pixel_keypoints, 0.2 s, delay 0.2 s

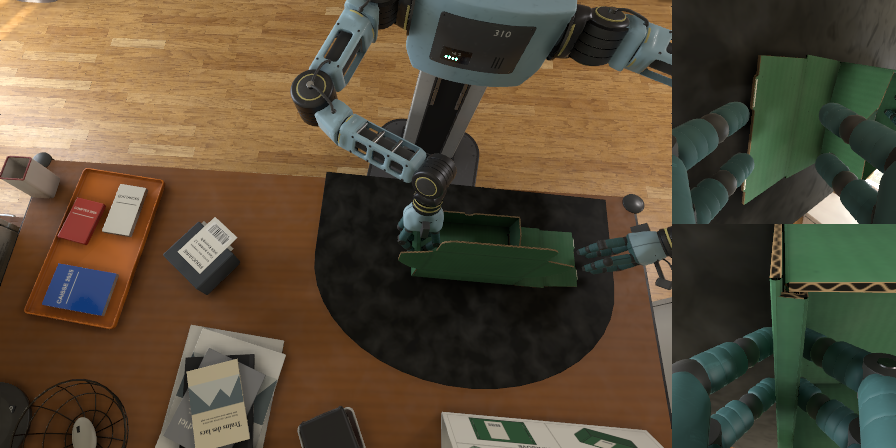R 187 45 979, -1 62 78, 100 7 -4, 3, tips 19 -9 130, 19 10 130, -19 10 130, -19 -9 130. L 570 82 937, -71 32 63, -69 -17 -70, 41, tips 18 29 131, 19 -29 131, -19 -28 131, -19 29 131. Base. Camera 980, -2 -34 -94

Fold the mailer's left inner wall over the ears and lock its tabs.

R587480507575529507581529507t500520489i500470481m500469479r500530480 L812533504745553506755558508t500501500i500500500m500499500r500501500 B500500500
